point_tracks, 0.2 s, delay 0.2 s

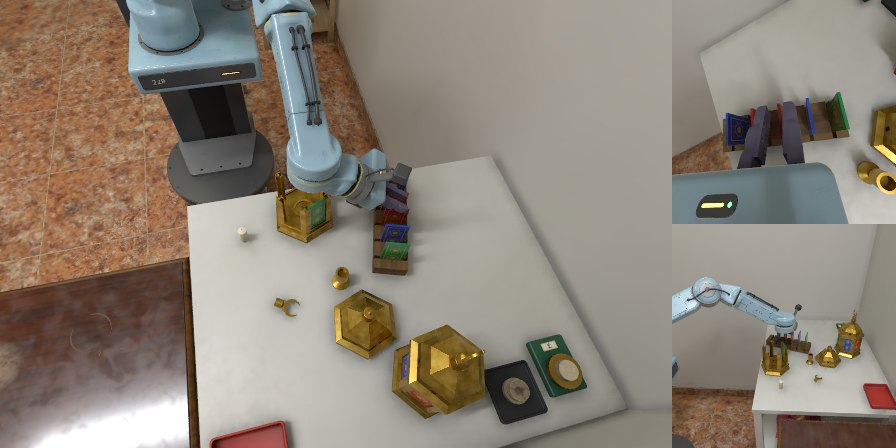R 119 -36 682, 81 34 49, -8 88 -47, 16. Camera 707, 5 -48 -88
0: (348.2, 178.2, 0.624)
1: (399.2, 195.6, 0.691)
2: (399.2, 212.2, 0.673)

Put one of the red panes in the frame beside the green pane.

0: (350.1, 181.4, 0.644)
1: (399.0, 198.0, 0.712)
2: (399.1, 214.1, 0.695)
